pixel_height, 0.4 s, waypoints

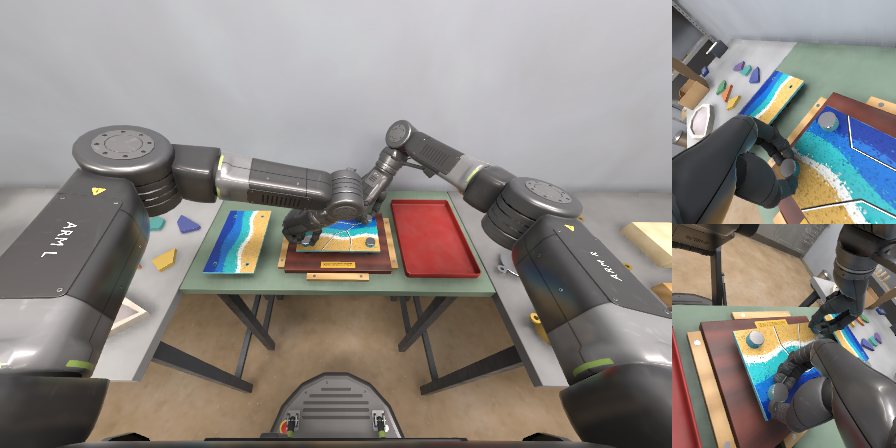R 92 464 442, -1 100 0, -79 -1 -61, 19, tips 16 29 124, 24 63 125, 6 63 125, -10 43 56, -22 42 51. L -79 463 360, 0 100 0, 94 0 -34, 19, tips 13 -29 124, 24 -64 125, 6 -63 125, -10 -43 56, -22 -42 51. Base. Head 0 46. Camera 530, 0 75 67, 100 0 0

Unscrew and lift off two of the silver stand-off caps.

R367216066500577499508t500495500i500506500m500506500r501499501l501499501 L305238068499576500509t501505499i500494500m500494499r500501501l500501501 B500500500
